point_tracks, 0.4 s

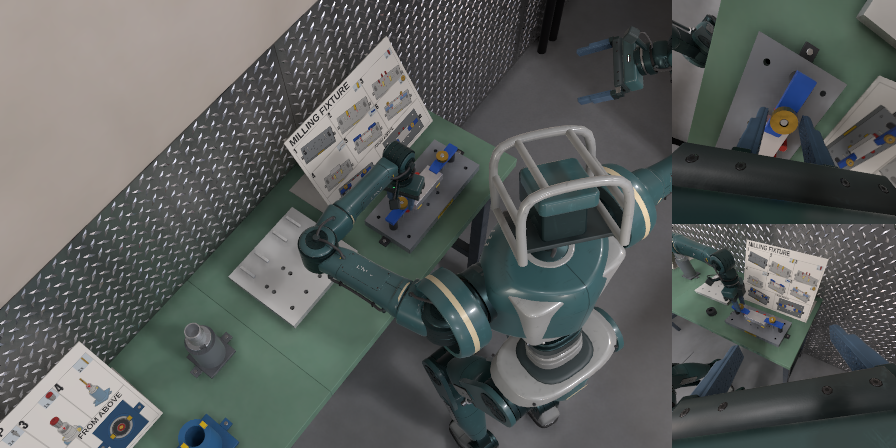R 554 -332 1630, -77 13 63, 7 -96 28, 110. L 170 -56 1878, 11 48 87, -91 -31 29, 40. Base. Camera 1721, -11 -48 -87
0: (638.1, 60.5, 1.555)
1: (583.4, 101.1, 1.612)
2: (582.1, 48.8, 1.648)
10: (399.1, 176.3, 1.774)
11: (390.0, 197.7, 1.887)
12: (411.8, 204.6, 1.870)
base: (0.000, 0.000, 0.000)

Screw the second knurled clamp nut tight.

0: (638.0, 60.6, 1.555)
1: (583.4, 101.2, 1.612)
2: (582.0, 48.9, 1.649)
10: (398.8, 176.4, 1.774)
11: (388.9, 201.2, 1.882)
12: (412.3, 202.0, 1.873)
